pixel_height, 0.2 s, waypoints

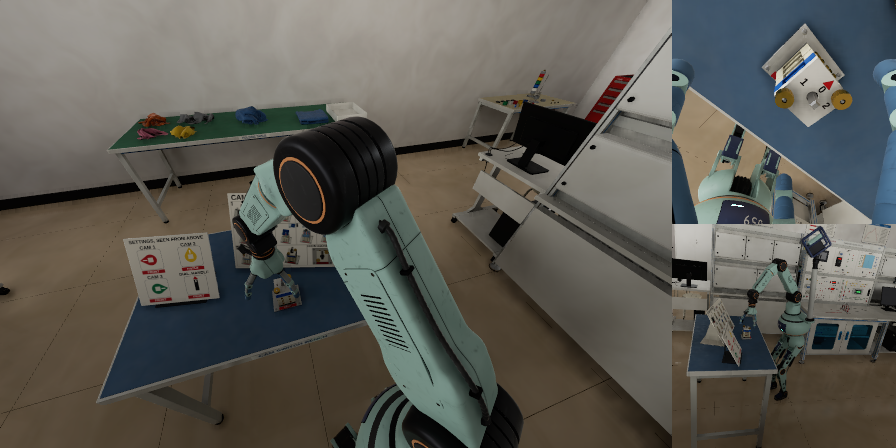R -192 608 390, 0 100 0, 84 0 54, 142, tips 0 -82 146, 71 41 147, -71 41 146. Base. Camera 748, 0 68 74, 100 0 0

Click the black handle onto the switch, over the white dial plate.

R275282140500500500500t500506500i495497500m505497500 B500500500
